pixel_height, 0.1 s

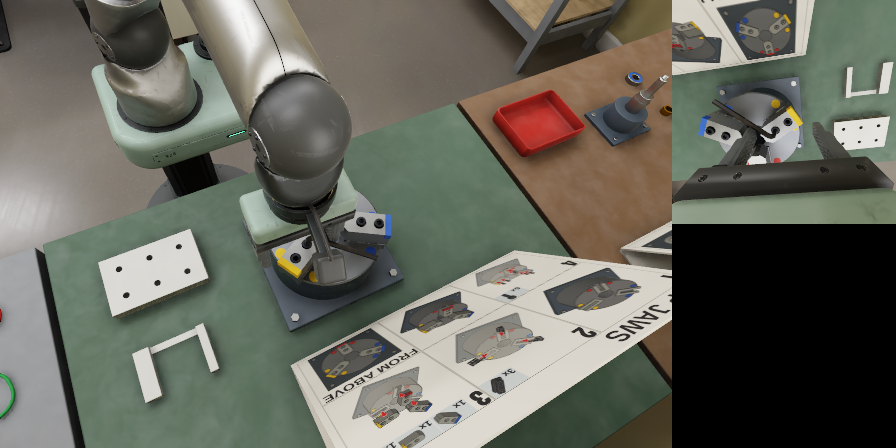R -4 467 199, 0 100 0, -91 0 -41, 80. Base. Camera 618, 8 89 44, 100 -9 0

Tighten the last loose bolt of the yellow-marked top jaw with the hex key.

R287266151500497500500 B500500500
